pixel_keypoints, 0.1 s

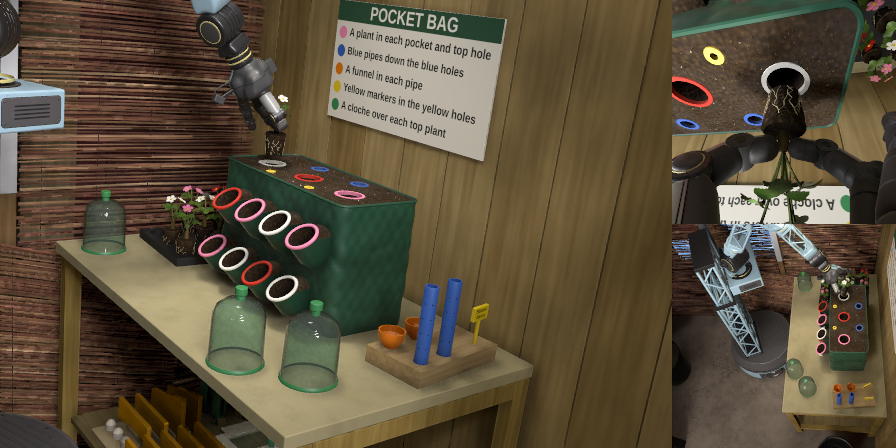R -138 -229 1917, 42 77 47, -43 -29 86, 8, tips 0 -17 158, 30 109 169, 0 14 160, -30 109 169. Camera 682, 11 -96 -27

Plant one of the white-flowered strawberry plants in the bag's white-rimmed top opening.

R417294500442359502439356499t500503499i500496502m500495498r500495503
